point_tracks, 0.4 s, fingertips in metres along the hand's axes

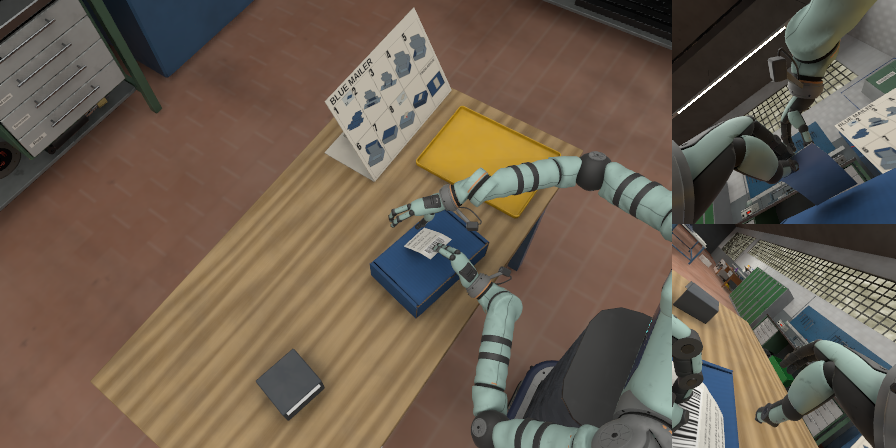R 175 0 1411, -41 49 77, -91 -12 -40, 59, tips 13 4 105, 18 75 106, 3 76 105. L 254 59 1400, -58 -42 70, 47 53 71, 0, tips 13 -32 104, 19 -40 105, 3 -43 104. Base. Camera 1423, -10 -48 -87
0: (431.3, 197.8, 1.318)
1: (418.9, 225.1, 1.427)
2: (391.5, 221.2, 1.395)
3 thumb: (0.013, 0.004, 0.105)
4 index: (0.018, 0.075, 0.106)
5 middle: (0.003, 0.076, 0.105)
10: (475.0, 270.6, 1.316)
11: (439.7, 249.1, 1.407)
12: (437.0, 245.1, 1.393)
13 thumb: (0.013, -0.032, 0.104)
14 index: (0.019, -0.040, 0.105)
15 middle: (0.003, -0.043, 0.104)
base: (0.000, 0.000, 0.000)

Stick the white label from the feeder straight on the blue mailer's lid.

0: (432.4, 206.4, 1.345)
1: (420.2, 232.6, 1.454)
2: (393.5, 230.1, 1.420)
3 thumb: (0.013, 0.003, 0.105)
10: (475.5, 276.8, 1.327)
11: (440.8, 254.9, 1.418)
12: (438.0, 250.9, 1.404)
13 thumb: (0.016, -0.042, 0.101)
14 index: (0.017, -0.034, 0.102)
15 middle: (0.004, -0.040, 0.102)
